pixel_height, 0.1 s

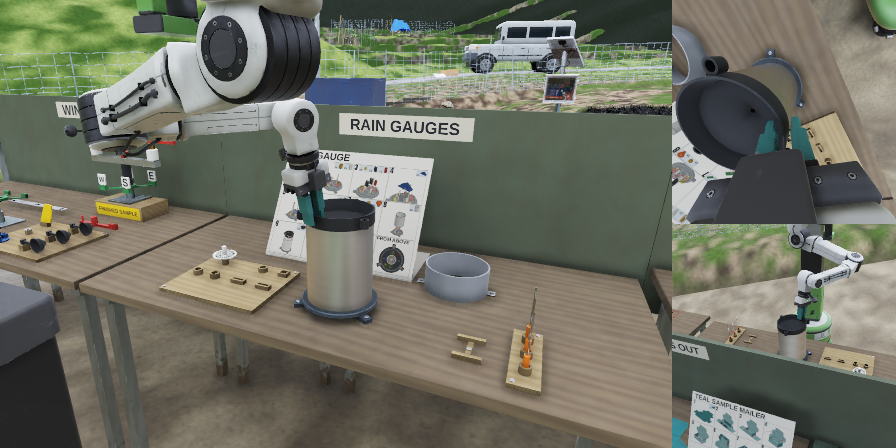R -50 310 945, 14 98 13, -71 19 -67, 21. Base. Camera 548, 0 33 95, 100 0 0

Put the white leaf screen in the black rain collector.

R313207260 B500500500
